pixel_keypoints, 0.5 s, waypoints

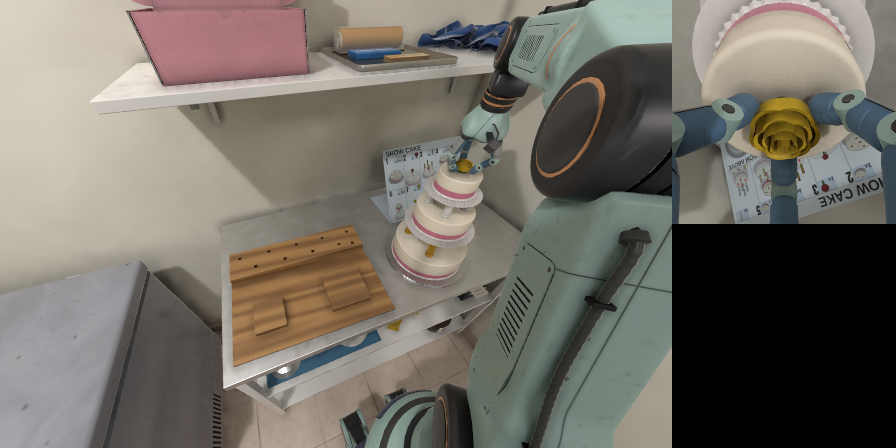R 334 -154 583, 4 59 80, -71 -55 44, 35, tips 0 -25 146, 22 13 146, -23 13 146. Base. Head -21 45. Camera 683, 0 -71 -71

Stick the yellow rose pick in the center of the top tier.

R649344500642420491612400508t500486500i513507500m489506500
